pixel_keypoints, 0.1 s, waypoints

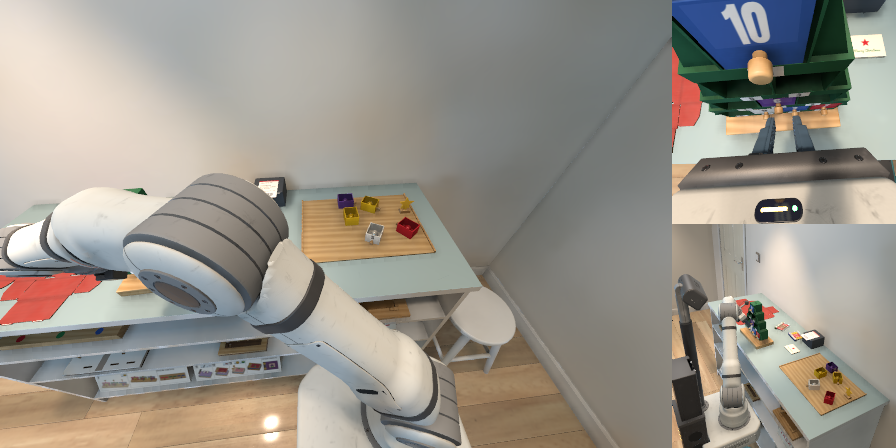R -460 90 550, -7 22 97, 99 -11 10, 24. Base. Camera 584, 0 -72 -69

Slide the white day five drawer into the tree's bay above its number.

R275555480310562484329557485 B500500500
